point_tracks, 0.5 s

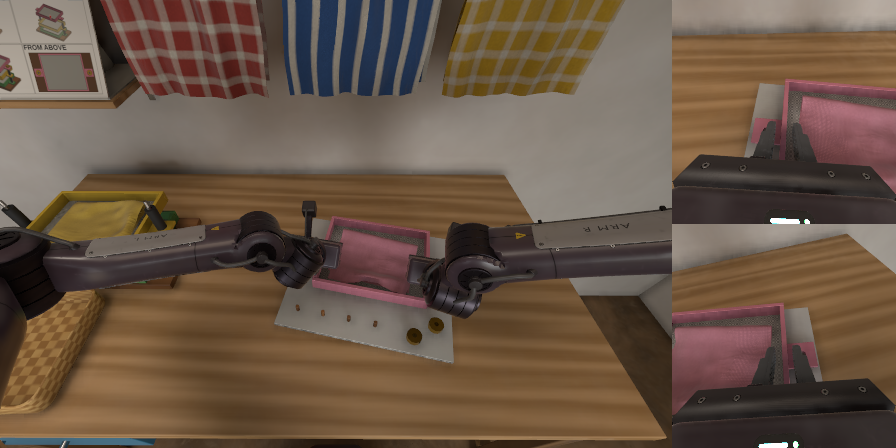R 207 85 649, 16 -8 98, 98 16 -15, 23. L -31 47 684, 15 -8 99, 98 16 -14, 23. Base. Head 0 47. Camera 595, 0 -68 -73
0: (439.2, 275.5, 0.531)
1: (419.1, 260.0, 0.652)
2: (439.1, 263.4, 0.646)
10: (309.1, 252.0, 0.566)
11: (330.4, 244.6, 0.681)
12: (312.6, 241.5, 0.687)
base: (0.000, 0.000, 0.000)
head: (-0.001, 0.820)

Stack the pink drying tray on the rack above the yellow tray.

0: (436.2, 278.7, 0.554)
1: (417.2, 263.1, 0.675)
2: (436.5, 266.5, 0.669)
10: (311.3, 255.9, 0.589)
11: (331.6, 248.0, 0.705)
12: (314.4, 245.0, 0.711)
